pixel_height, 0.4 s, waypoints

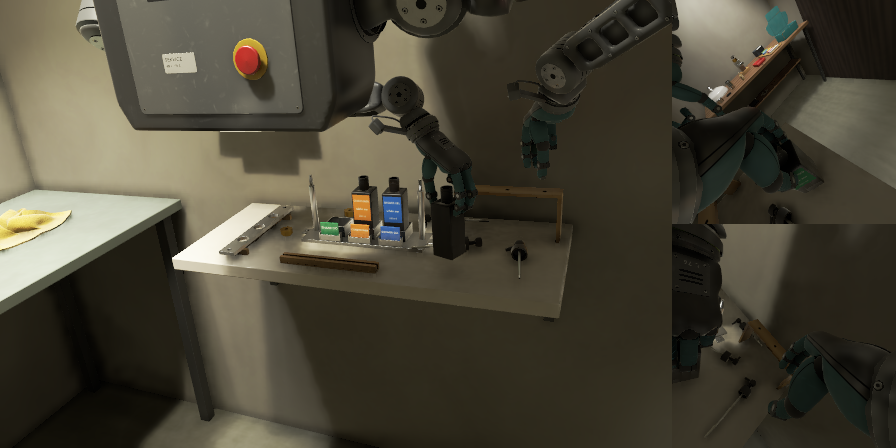R 335 342 1022, 0 100 -1, 6 1 100, 52, tips 15 13 124, 24 80 125, 7 80 126, -10 40 66. L 171 405 1029, 2 100 0, -68 1 73, 40, tips 15 -19 124, 24 -74 125, 6 -74 125, -10 -42 57. Base. Camera 545, -4 38 92, 100 10 0

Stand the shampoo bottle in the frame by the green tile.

R536165203500500500499t500500500i500500500m500500500r500500500 L425186167497464500485t503471492i499515497m499514496r500499499 B500500500
